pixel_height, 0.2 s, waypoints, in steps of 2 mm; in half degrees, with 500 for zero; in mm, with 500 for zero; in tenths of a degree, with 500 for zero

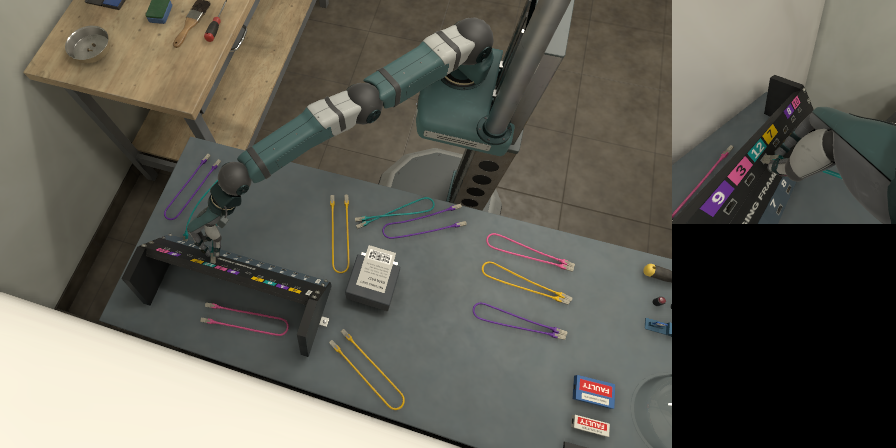R -377 1106 381, 7 83 -55, -98 17 13, 2, tips 16 33 125, 16 55 126, 7 44 63. Base. Camera 2090, -5 93 38, 100 5 0

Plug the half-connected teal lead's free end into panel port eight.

R210251492499501500506t500494500i499506500m500501500 B500500500
